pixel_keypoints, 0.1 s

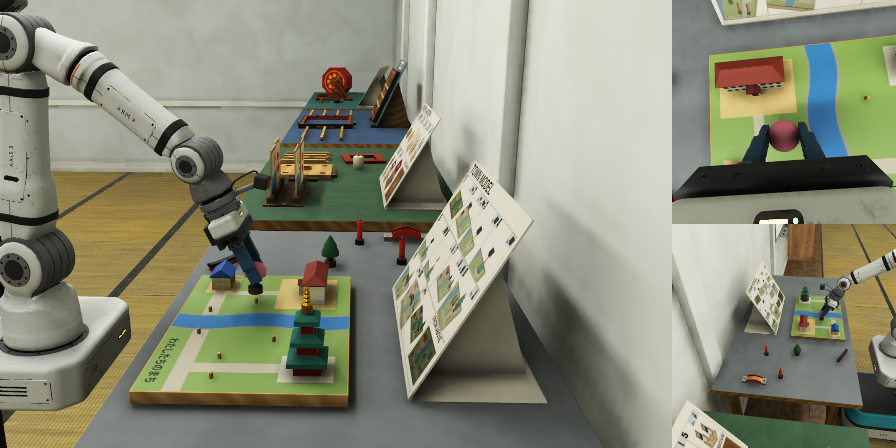R -143 86 1200, 42 87 24, -3 28 -96, 40. Base. Camera 495, 0 -96 -28

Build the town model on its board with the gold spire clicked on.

R389483501422564497417578504
